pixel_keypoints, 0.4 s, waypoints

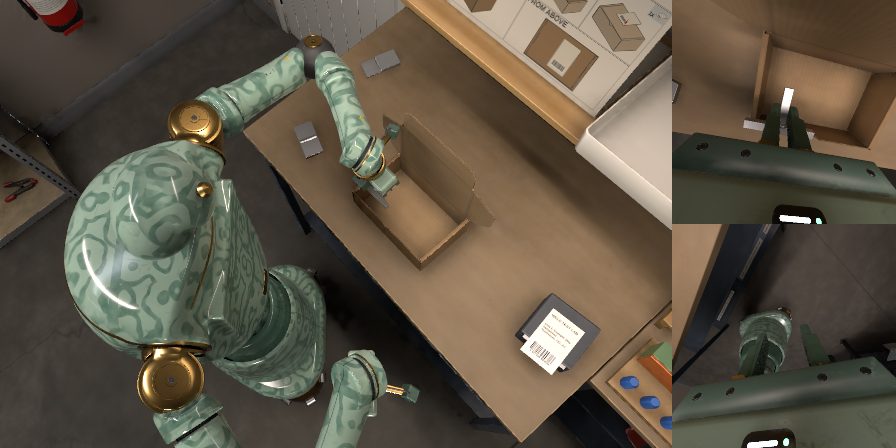R 57 318 1030, 10 35 93, 1 94 -35, 45. L 103 -94 1208, 26 21 94, 64 70 -33, 11. Base. Camera 1225, -12 -35 -93

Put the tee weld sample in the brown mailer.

R525735500528715500528767500 L551453479565476482559467479 B500500500
